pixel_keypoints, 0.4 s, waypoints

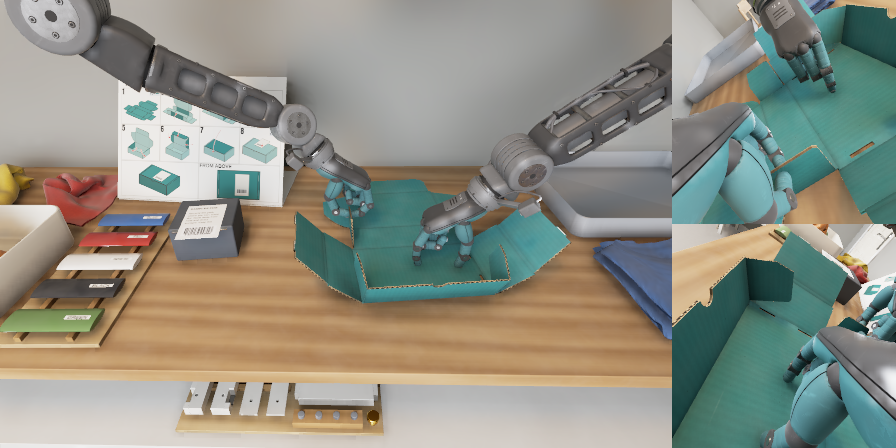R 191 68 711, 1 84 54, -100 -5 9, 39, tips 15 10 124, 15 84 126, 6 44 75, -10 40 66. L 30 -14 784, 2 83 55, -100 5 -5, 0, tips 18 -38 106, 19 -52 108, 6 -44 66, -10 -41 58. Base. Camera 471, -1 -83 -55

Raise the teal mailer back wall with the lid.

R609480513617562512588561513t503503501i500502500m500500500r500500500 L517411441509495448522493449t502481488i504519486m500499497r500499499 B500500500
